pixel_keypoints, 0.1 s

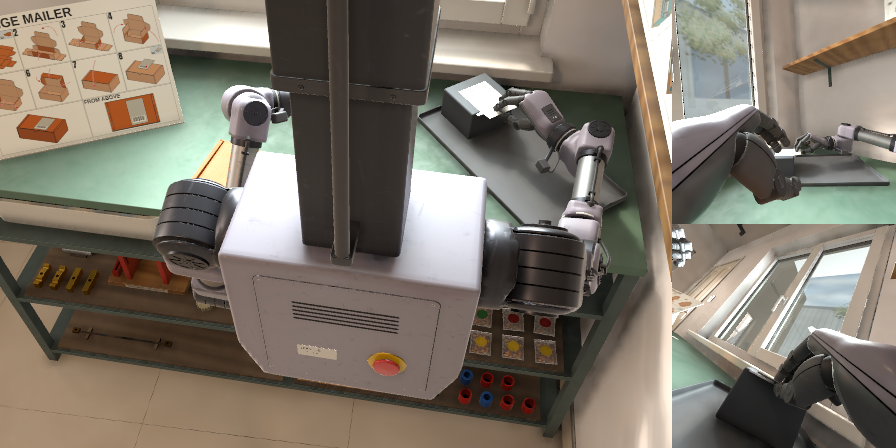R 365 -249 1503, -55 -15 82, -27 -90 -34, 0, tips 15 41 124, 21 55 125, 5 57 125, -12 42 56, -27 39 52. L 41 -214 1319, 79 46 41, -51 86 1, 44, tips 15 -17 124, 23 -76 125, 5 -76 125, -13 -77 122, -34 -78 109. Base. Camera 1866, -2 -65 -76

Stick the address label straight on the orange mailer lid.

R707327495665334496663321496t501508497i499493498m500496498r500500500l500501499 L470284500513353500527315500t500500500i500500500m500501500r500500500l500500500 B500500500
